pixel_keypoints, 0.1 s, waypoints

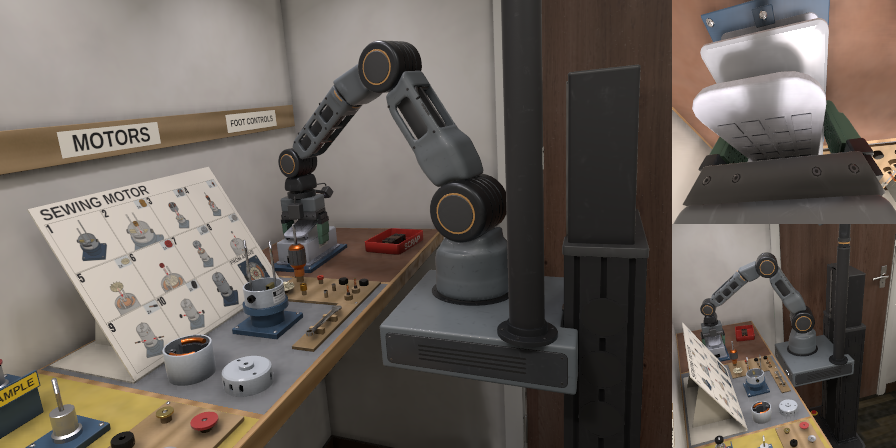R -73 32 1272, 10 97 23, 90 1 -44, 83. Base. Camera 1230, -10 -97 -23

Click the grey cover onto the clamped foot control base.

R464451502454521500487523503 B500500500
